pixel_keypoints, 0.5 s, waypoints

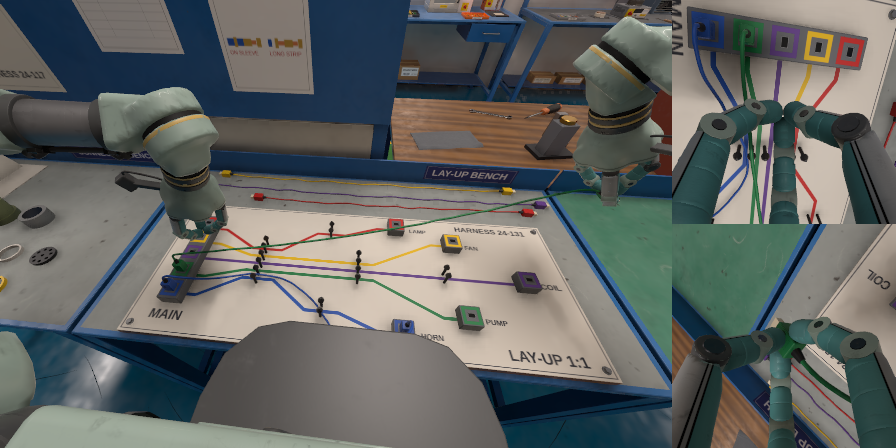R 483 -58 449, 56 59 58, -82 31 48, 9, tips 0 -8 144, 14 5 146, -14 4 146. L -261 8 498, -28 52 81, -50 -80 34, 2, tips 0 8 147, 9 -5 147, -8 -4 147. Base. Camera 1341, 0 -66 -75

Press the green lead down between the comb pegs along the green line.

R779371502781448508766454498t500504498i479494488m520496489 L419451499395502461402509482t500494498i493504497m507504497 B500500500
